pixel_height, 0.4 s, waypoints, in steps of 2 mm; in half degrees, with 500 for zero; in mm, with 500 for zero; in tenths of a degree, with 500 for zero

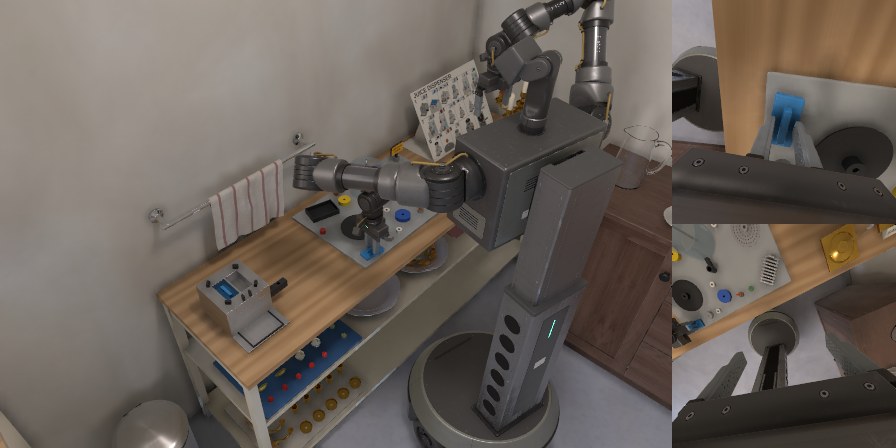R 466 916 1580, 0 100 0, 85 0 52, 110. L 75 1312 1356, 0 100 0, -62 0 78, 26. Base. Camera 2094, -2 66 75, 100 4 0

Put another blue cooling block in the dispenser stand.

R491106589 L371246391500500500493
